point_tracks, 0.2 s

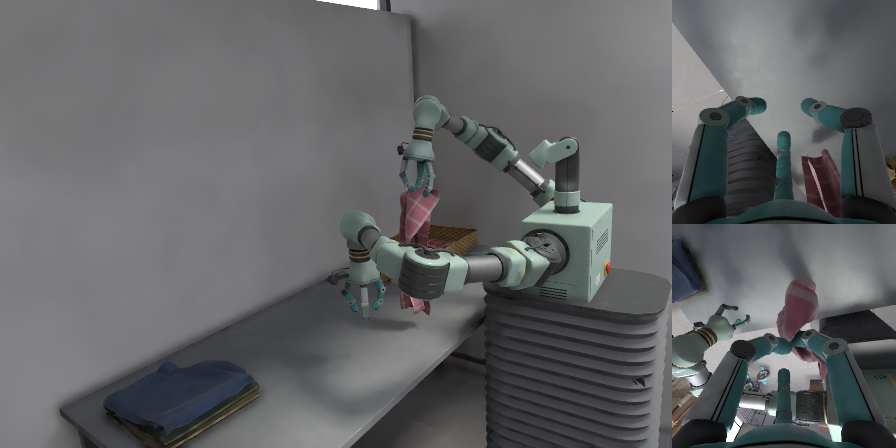R 232 -103 1471, -16 98 12, 99 16 6, 33, tips 0 2 137, 11 10 147, -50 29 147. L 80 231 1324, 10 94 32, -86 -8 50, 46, tips 0 31 147, 27 -16 147, -27 -16 147. Base. Camera 1492, -8 -97 -24
0: (418.9, 149.4, 1.456)
1: (403.0, 187.6, 1.469)
2: (420.2, 190.4, 1.472)
3: (0.000, 0.002, 0.137)
4: (0.011, 0.010, 0.147)
5: (-0.050, 0.029, 0.147)
10: (360.7, 267.6, 1.286)
11: (353.5, 305.9, 1.341)
12: (375.2, 310.0, 1.308)
13: (0.000, 0.031, 0.147)
14: (0.027, -0.016, 0.147)
15: (-0.027, -0.016, 0.147)
base: (0.000, 0.000, 0.000)

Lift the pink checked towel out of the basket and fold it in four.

0: (417.5, 150.2, 1.450)
1: (404.1, 188.9, 1.460)
2: (416.4, 191.0, 1.465)
3: (0.000, 0.007, 0.134)
4: (-0.002, -0.001, 0.139)
10: (360.7, 267.6, 1.286)
11: (353.5, 305.8, 1.341)
12: (375.2, 310.0, 1.308)
14: (0.027, -0.015, 0.147)
